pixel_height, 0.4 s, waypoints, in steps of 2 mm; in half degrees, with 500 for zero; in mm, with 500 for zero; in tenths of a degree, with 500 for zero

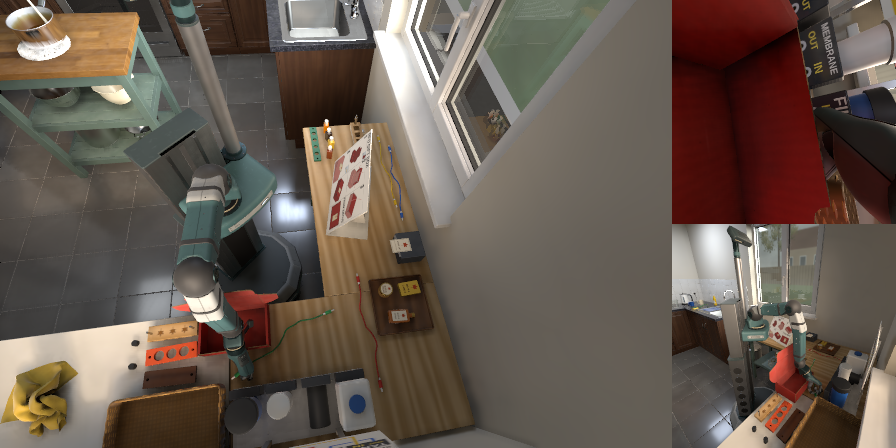R -274 1278 8, -34 90 -27, 61 0 -79, 0, tips 18 37 105, 20 55 107, 7 45 64. Base. Camera 2037, 6 89 44, 100 -6 0

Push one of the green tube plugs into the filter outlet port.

R240371379500500500514t500490503i497514502m500499509 B500500500
